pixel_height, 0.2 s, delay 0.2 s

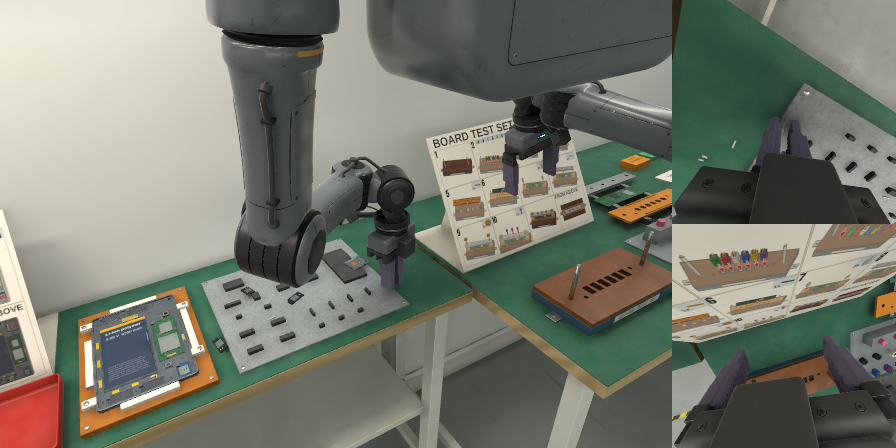R 393 413 881, 18 98 10, 89 -20 42, 94. L 82 563 747, 0 100 0, -68 0 -73, 13. Base. Camera 587, -3 49 87, 100 6 0

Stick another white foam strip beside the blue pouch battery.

R530177175 L390284010500500500500 B500500500
